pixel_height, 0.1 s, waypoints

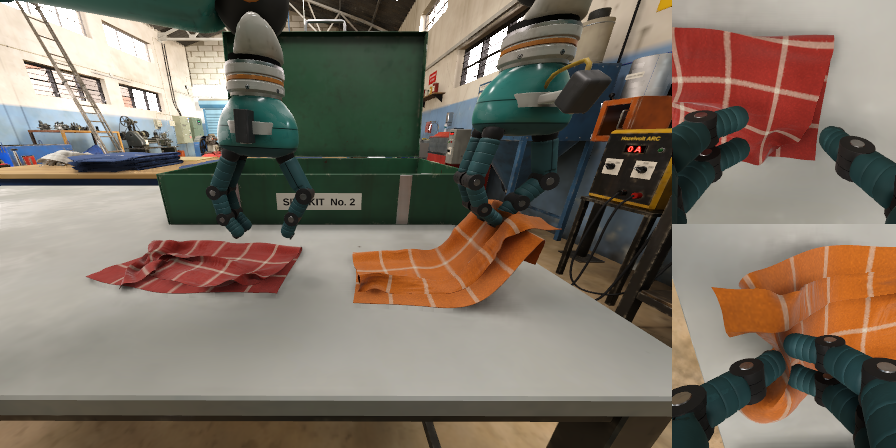R 192 84 274, 0 100 0, -100 0 5, 0, tips 0 -7 143, 12 8 144, -12 8 145. L -94 107 293, -5 100 0, 99 5 -11, 45, tips 0 32 146, 12 -31 147, -12 -30 147. Base. Head 0 20. Camera 172, 0 34 94, 100 0 0

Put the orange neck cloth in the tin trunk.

R496211088t500506497i500495498m500494498 L263223065500500500501t500500500i500500500m500500500 B501500500 E500500
